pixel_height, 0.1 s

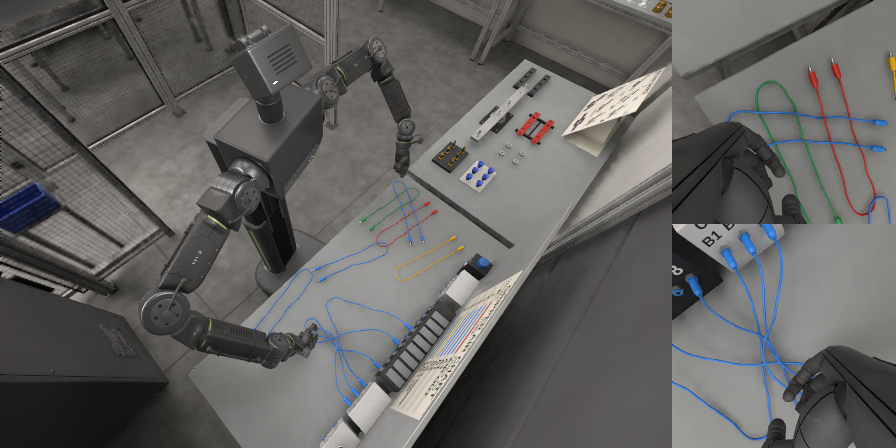R -38 1022 149, 55 40 73, 3 86 -50, 10, tips 15 23 90, 14 55 91, 6 37 62, -8 34 55, -18 33 50. L 289 1024 764, -36 36 -86, -43 -88 -19, 10, tips 15 -23 90, 14 -56 92, 5 -37 62, -8 -34 55, -18 -33 50. Base. Camera 1160, 2 89 46, 100 -2 0

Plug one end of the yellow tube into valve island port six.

R315326136504495497500t500499500i500500500m500500500r500500500l500500500 L398175136500500500501i499500500m500500500r500500500l500500499
